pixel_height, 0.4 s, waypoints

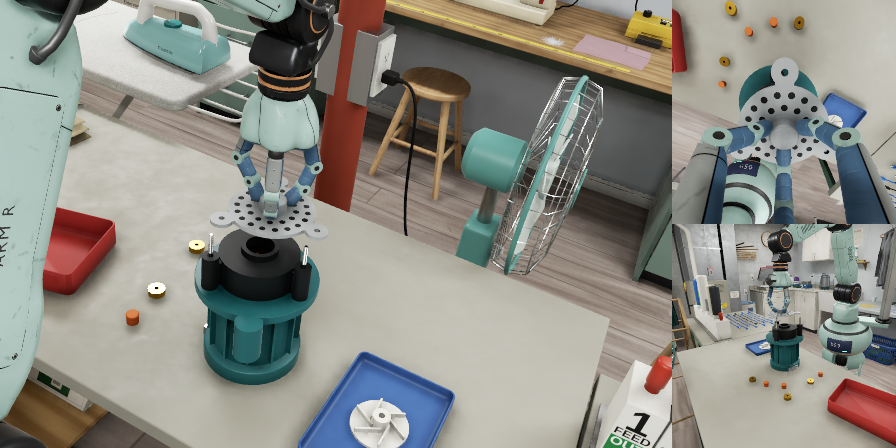R -17 471 703, 0 100 1, 86 0 -52, 29, tips 0 -23 146, 20 11 146, -18 10 146. Base. Camera 733, 8 58 81, 99 -13 0

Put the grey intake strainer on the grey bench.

R363179253500500500485t500509497i487493494m513493494 B500500500
